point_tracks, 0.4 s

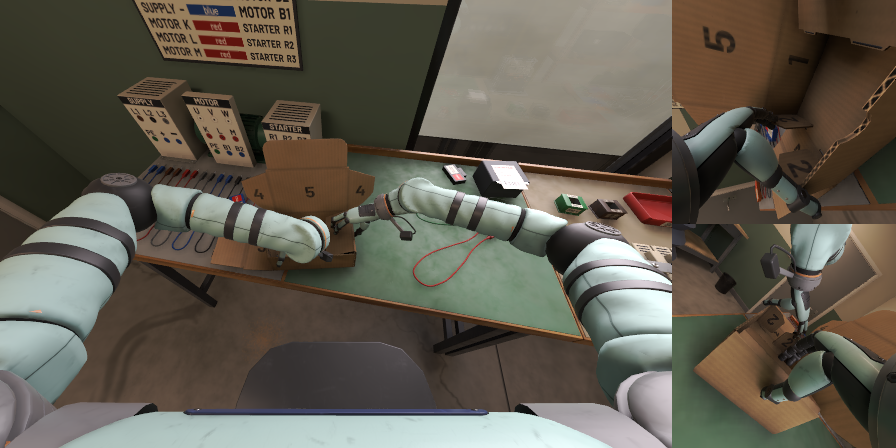R 30 21 618, -32 51 80, -95 -17 -27, 45, tips 14 13 106, 18 70 107, 3 73 105. L -153 53 599, -52 57 64, 16 80 -58, 81, tips 12 22 97, 17 -102 97, 4 -98 99. Base. Head 0 50. Camera 1431, 0 -59 -81
0: (364.4, 205.7, 0.522)
1: (356.9, 232.6, 0.627)
2: (334.8, 228.7, 0.609)
3: (0.014, 0.013, 0.106)
4: (0.018, 0.070, 0.107)
5: (0.003, 0.073, 0.105)
10: (296.1, 216.6, 0.522)
11: (278.0, 259.7, 0.570)
12: (277.6, 227.6, 0.628)
13: (0.012, 0.022, 0.097)
14: (0.017, -0.102, 0.097)
15: (0.004, -0.098, 0.099)
base: (0.000, 0.000, 0.000)
head: (0.001, 0.874)

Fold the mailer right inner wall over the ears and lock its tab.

0: (358.5, 214.8, 0.535)
1: (357.5, 236.1, 0.645)
2: (335.4, 234.4, 0.634)
3: (0.013, 0.013, 0.105)
4: (0.018, 0.068, 0.106)
5: (0.003, 0.069, 0.105)
10: (296.0, 216.9, 0.524)
11: (277.9, 260.0, 0.571)
12: (277.6, 228.1, 0.630)
13: (0.013, 0.021, 0.097)
14: (0.015, -0.099, 0.099)
15: (0.008, -0.096, 0.100)
